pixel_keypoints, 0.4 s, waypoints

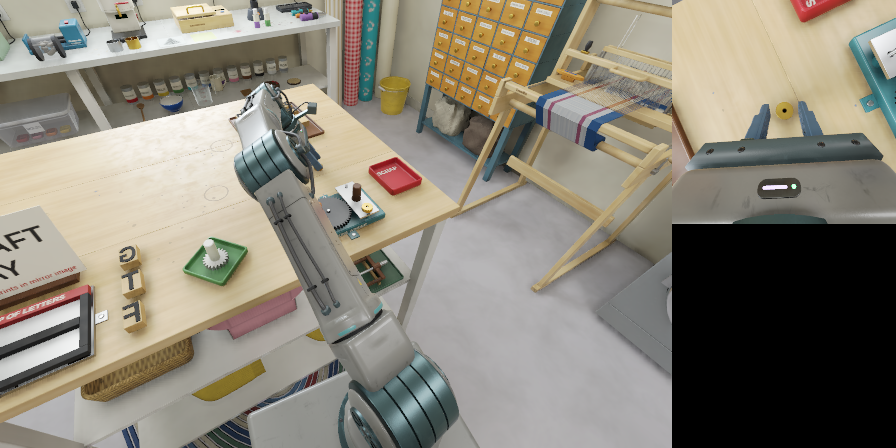R -56 -185 911, 53 52 67, 15 72 -68, 40. Base. Head -23 47. Camera 568, 0 -68 -73

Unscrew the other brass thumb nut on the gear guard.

R477346485480393494482411494 B500500500 E500499
